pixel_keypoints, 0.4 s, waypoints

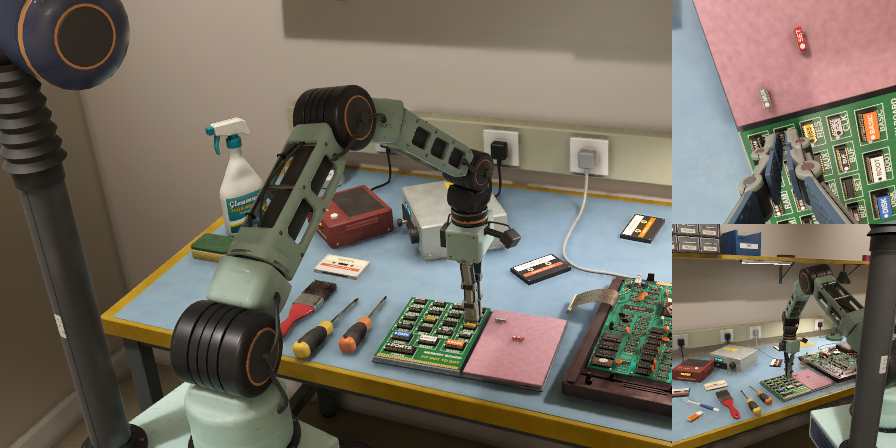R 249 153 1713, 10 88 46, -40 45 -79, 7. Base. Camera 1815, -10 -88 -46

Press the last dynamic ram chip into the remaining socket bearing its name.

R633536499638613503632630496 B500500500
